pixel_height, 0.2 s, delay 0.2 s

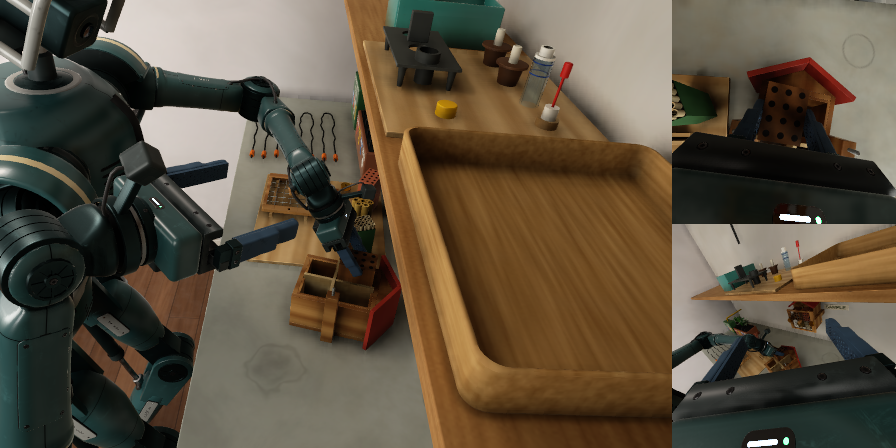R -57 317 457, 71 13 69, 69 7 -72, 110. L 120 691 811, 54 83 -11, -20 0 -98, 53. Base. Camera 822, 6 60 80, 99 -11 0

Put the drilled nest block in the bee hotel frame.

R248198505 L356267111500500500490 B500500500
